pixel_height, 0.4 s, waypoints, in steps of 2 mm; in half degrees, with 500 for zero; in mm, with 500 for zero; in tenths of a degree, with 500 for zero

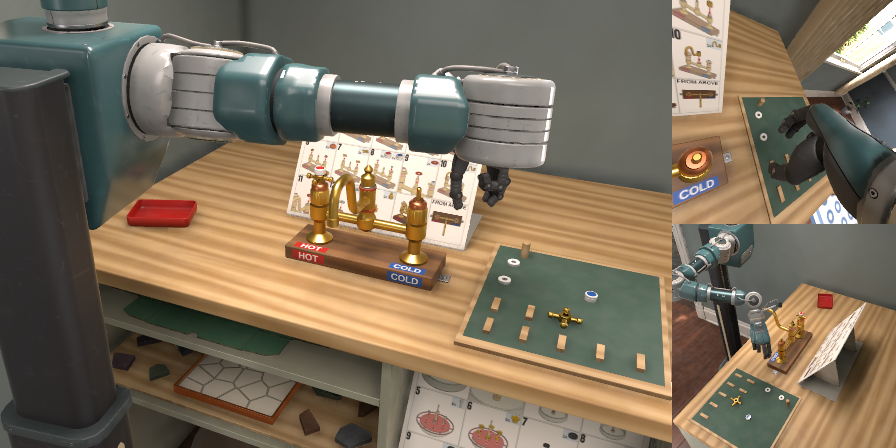R 253 463 1033, 0 100 -1, 92 0 38, 48, tips 15 16 125, 24 79 126, 6 78 126, -10 40 66, -21 39 59. Base. Camera 1512, 1 45 89, 100 -2 0

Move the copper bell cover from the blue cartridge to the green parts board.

R428175535500500500496t501501500i500497499m500500499r499500500l501501500 B500500500
